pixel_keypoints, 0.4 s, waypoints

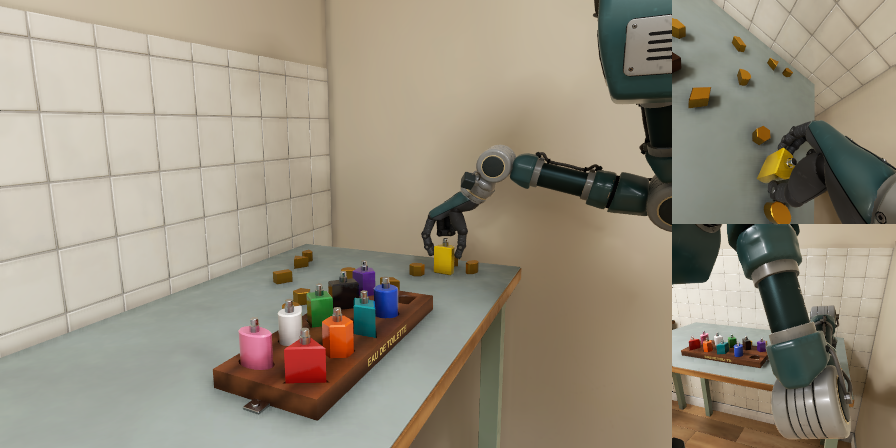R 244 60 1090, 3 98 19, -79 -9 60, 44, tips 15 17 125, 24 76 125, 6 76 125, -10 40 66, -22 39 60. Base. Camera 316, -3 -98 -18

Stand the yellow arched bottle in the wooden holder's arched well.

R608462500616543507598539494t501513498i499491499m500492499r500500499l501500499 B500500500
